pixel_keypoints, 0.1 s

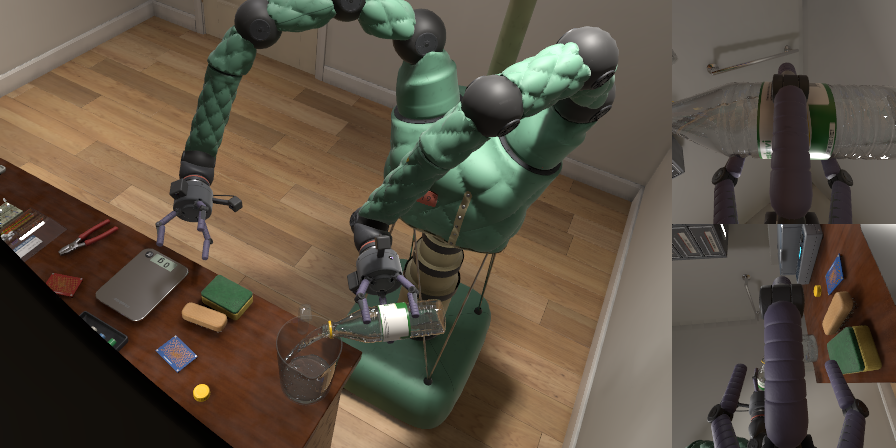R -306 44 1179, 7 78 -62, -58 54 62, 102. L 95 175 991, 11 72 -68, 89 24 40, 83. Camera 1034, 8 -69 -72

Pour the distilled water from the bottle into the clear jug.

R358465500366506498340553502 L541565494576650491529641498
